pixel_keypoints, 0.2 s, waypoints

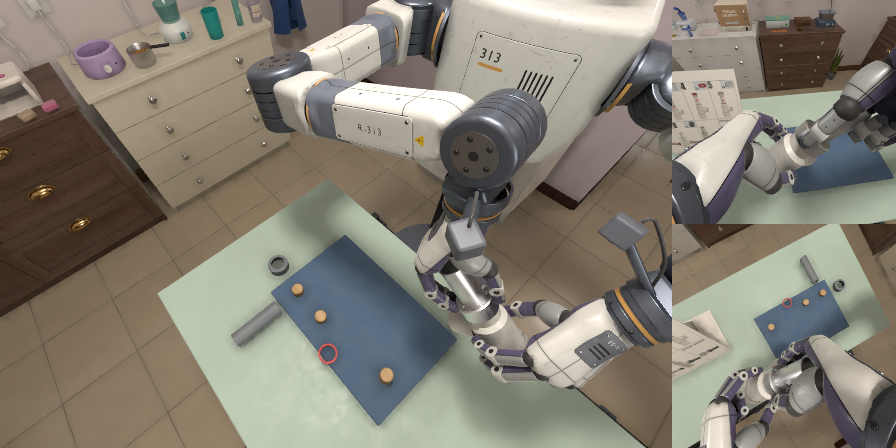R 178 97 421, 59 73 35, -68 22 70, 41, tips 11 18 124, 24 73 125, 7 75 126, -10 43 56, -22 41 51. L 219 143 441, -30 10 95, 60 -75 27, 44, tips 10 -17 124, 25 -76 126, 7 -78 126, -10 -42 56, -22 -41 51. Base. Camera 1529, -4 -56 -83

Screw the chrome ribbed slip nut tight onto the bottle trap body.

R589512500660607495611611505t500496500i499504500m500503500r500500500l501499501 L749689500666632495650677503t508461487i498519496m498521493r500500500l501501500 B500500500
